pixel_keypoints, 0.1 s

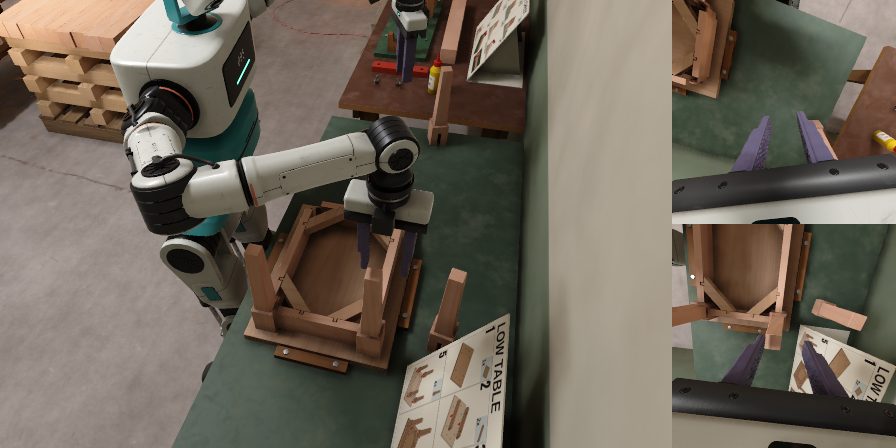R 85 69 871, 3 68 73, 96 19 -22, 59. L 172 -383 1267, 3 68 73, -19 -71 67, 41. Base. Camera 1765, -3 -68 -73

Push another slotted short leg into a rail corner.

R580477496553542497597558495 L570204500563263500570282500 B500500500
